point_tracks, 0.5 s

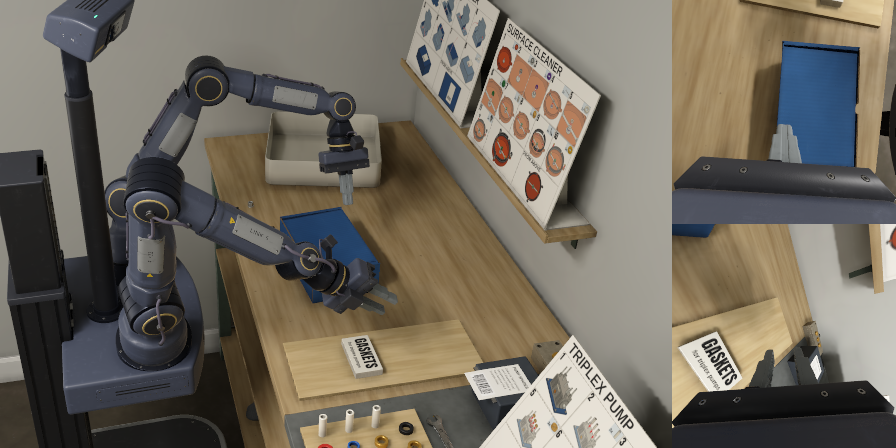R 99 159 1763, 76 40 51, 64 -59 -49, 28. L 28 -59 2103, 10 97 21, -94 16 -29, 0. Base. Camera 2102, 4 -84 -54
0: (338.8, 280.4, 1.701)
1: (376.2, 308.7, 1.775)
2: (392.1, 295.6, 1.751)
10: (341.9, 148.9, 2.078)
11: (342.9, 199.1, 2.100)
12: (350.7, 197.9, 2.106)
base: (0.000, 0.000, 0.000)

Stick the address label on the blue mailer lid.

0: (373.8, 318.9, 1.632)
1: (416.0, 346.0, 1.698)
2: (431.0, 330.2, 1.676)
10: (337.7, 148.5, 2.064)
11: (337.6, 198.9, 2.090)
12: (345.6, 197.6, 2.096)
